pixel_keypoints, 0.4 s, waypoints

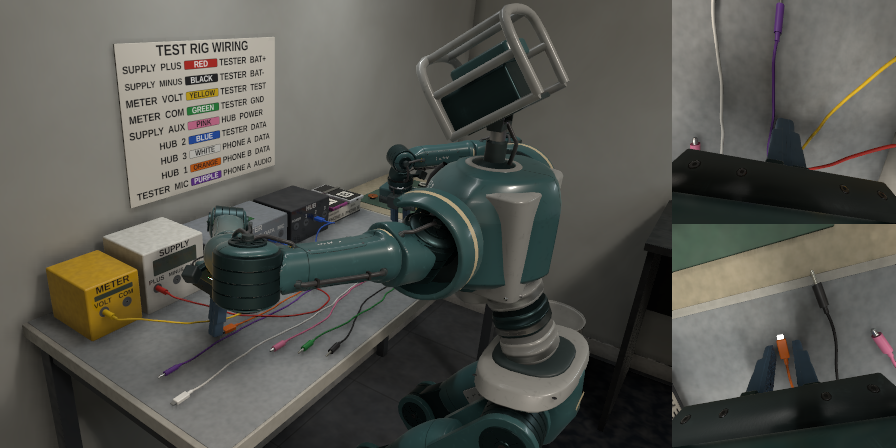R 182 6 1573, 6 86 51, 81 26 -53, 23. L -227 198 1048, -16 95 26, -74 -29 61, 0. Base. Camera 611, 4 -92 -38

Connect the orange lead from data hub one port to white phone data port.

R563447501556501501569506501 L386570502372650509386665494
